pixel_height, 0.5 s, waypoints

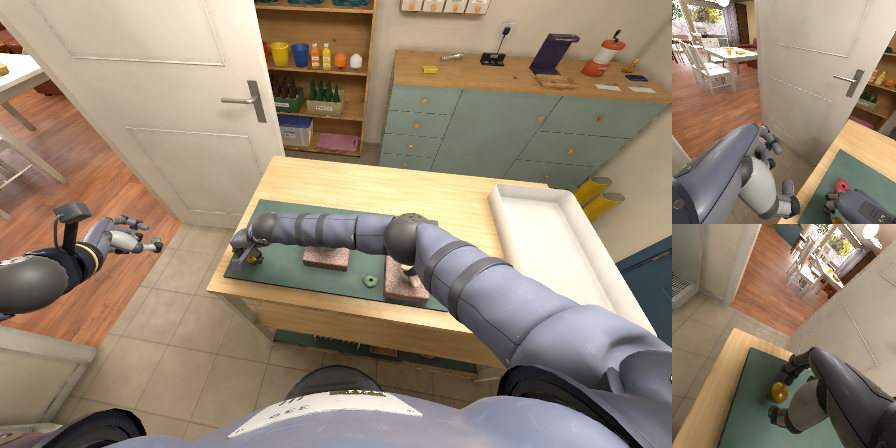R -254 639 352, 0 100 0, -90 0 43, 37, tips 15 20 124, 24 72 126, 6 72 125, -10 40 66, -21 40 59. L -396 435 296, 41 76 50, 77 0 -64, 24, tips 16 -20 106, 17 -74 108, 6 -43 74, -10 -40 66, -21 -39 60. Base. Head -5 53. Camera 684, 0 80 60, 100 0 0

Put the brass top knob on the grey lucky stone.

R251257043500500500483t500508500i500489500m500490500r500500500l500500500 L155234249500500500501t500500501m500500500r500500500l500500500 B500500500 E500500
